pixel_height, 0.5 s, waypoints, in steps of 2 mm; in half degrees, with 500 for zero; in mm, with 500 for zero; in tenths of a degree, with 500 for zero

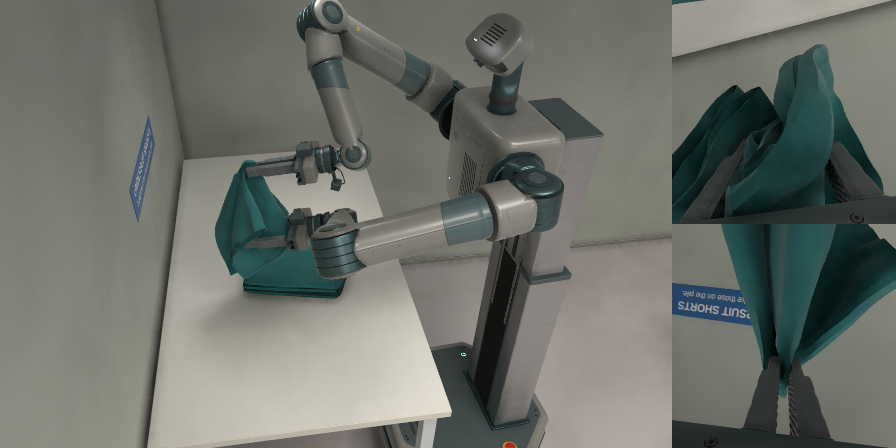R -210 757 1225, -98 19 7, -7 0 -100, 10. L -237 963 1228, -98 19 7, -7 0 -100, 69. Base. Camera 2007, 0 60 80, 100 1 0

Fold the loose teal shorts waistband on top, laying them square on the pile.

R255164622498500476495 L273226523498500475494 B500500500
